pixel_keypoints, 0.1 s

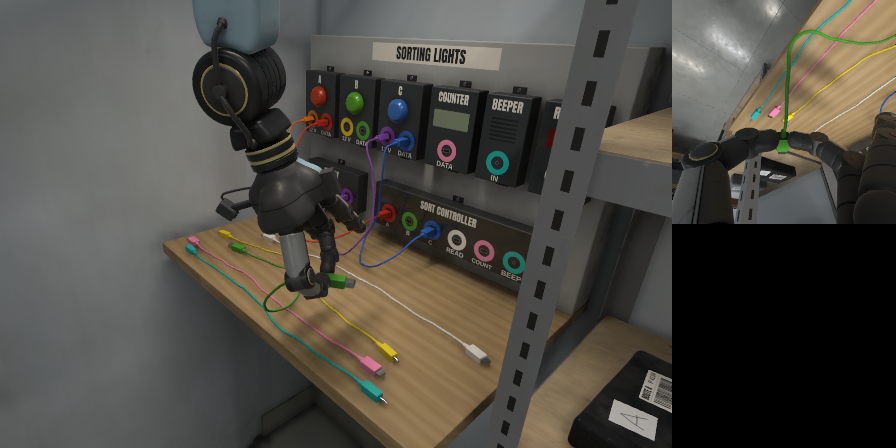R -13 77 601, 34 85 40, 21 -48 85, 9, tips 0 -18 157, 30 118 163, 0 14 159, -30 123 159. Camera 447, 3 -92 -40

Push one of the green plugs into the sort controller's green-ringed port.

R442452557472563571474551557t500517490i500501499m500473482r500504496
